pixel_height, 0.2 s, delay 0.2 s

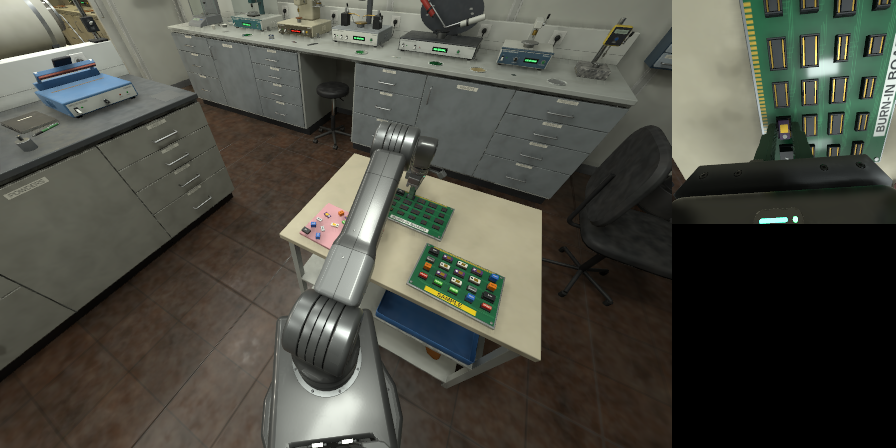R 328 700 792, 0 100 0, -53 0 -85, 21. Base. Camera 737, 0 75 66, 100 0 0

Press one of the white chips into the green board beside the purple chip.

R410191060500502500504 B500500500
